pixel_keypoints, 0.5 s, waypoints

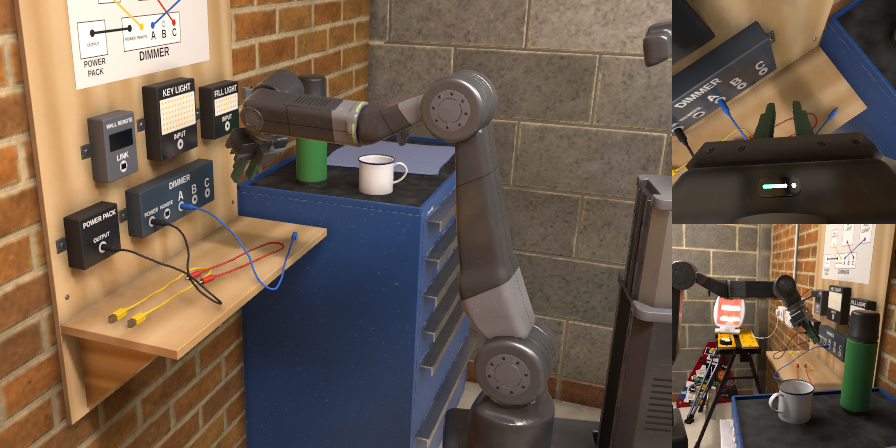R -189 -101 1540, -37 61 70, 78 -20 59, 24. Base. Camera 589, 1 -94 -33

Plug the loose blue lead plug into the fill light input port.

R448386528431443539451441530 B500500500
